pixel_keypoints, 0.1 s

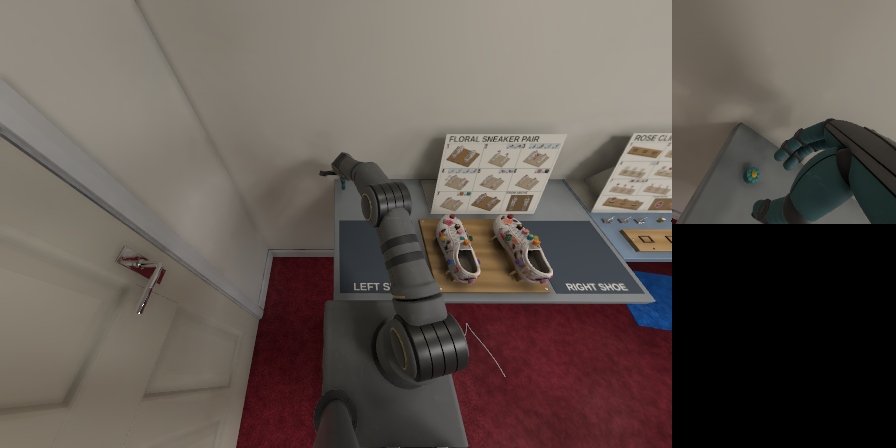R 40 -173 943, 0 57 82, 26 -80 55, 42, tips 13 12 104, 20 66 106, 5 67 105. Base. Head 0 56. Camera 1536, 0 -56 -83

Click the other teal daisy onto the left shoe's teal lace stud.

R509404505507444508510432501t500500500i500501500m500500500 B500500500
